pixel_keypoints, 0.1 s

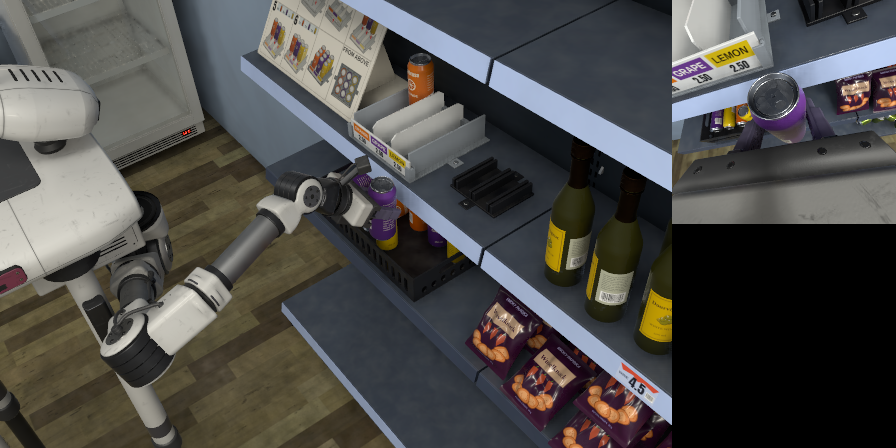R 91 -37 1376, 69 7 72, 56 57 -60, 52. Base. Camera 1259, -11 -73 -68

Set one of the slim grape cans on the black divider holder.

R514443462538440470562463477 B500500500
